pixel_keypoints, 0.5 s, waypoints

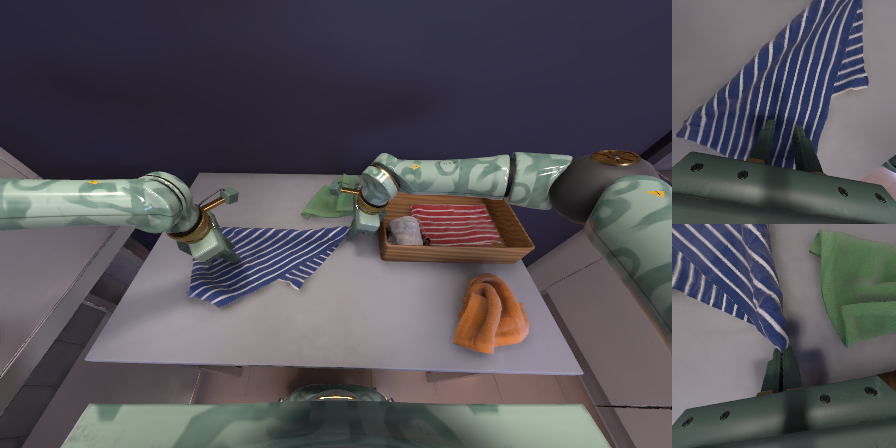R 47 18 612, -24 53 81, 2 -84 55, 2. L -242 65 518, 13 47 87, 55 70 -46, 26. Base. Head 0 52. Camera 1337, 0 -62 -79

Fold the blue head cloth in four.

R532469500516512504516506496 L411521458437567467425547461 B500500500 E501500
